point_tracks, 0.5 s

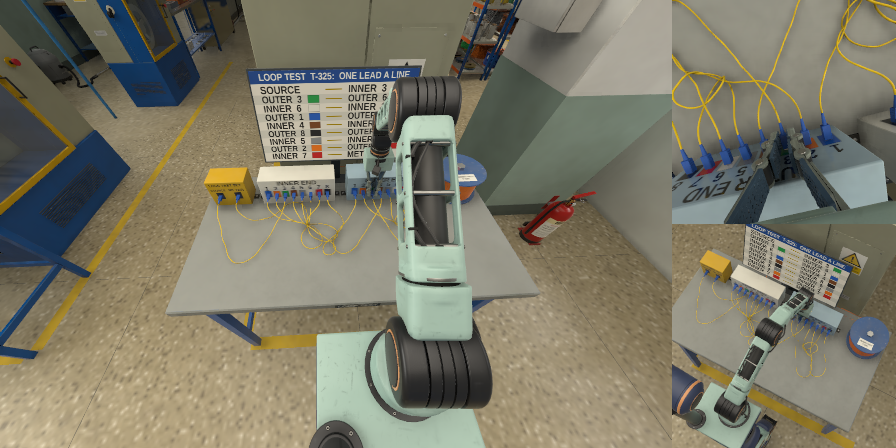R 146 -132 898, 0 61 79, -100 5 -4, 12. Base. Camera 701, 0 -61 -79
0: (375.8, 165.8, 0.803)
1: (375.3, 189.9, 0.899)
2: (367.5, 190.2, 0.898)
base: (0.000, 0.000, 0.000)

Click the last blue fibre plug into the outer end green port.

0: (376.1, 166.2, 0.802)
1: (374.1, 190.1, 0.899)
2: (369.1, 190.3, 0.898)
